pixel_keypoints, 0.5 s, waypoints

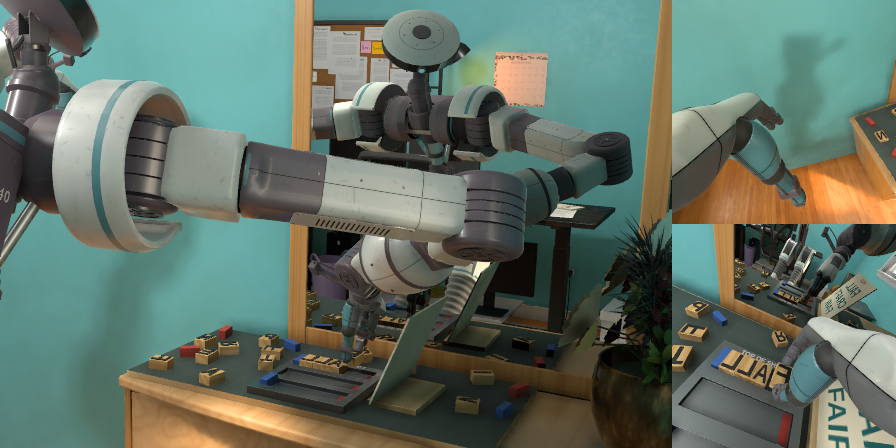R 38 266 1761, -21 94 26, 45 -15 88, 23, tips 21 28 153, 22 88 154, 9 55 79. L -601 -184 1879, -3 98 17, -25 16 -95, 119, tips 22 14 152, 30 -130 154, 6 -130 154. Camera 649, 3 -98 -17

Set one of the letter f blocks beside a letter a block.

R528624503513704507519698499t501518496i502483496m500500500 L233297500
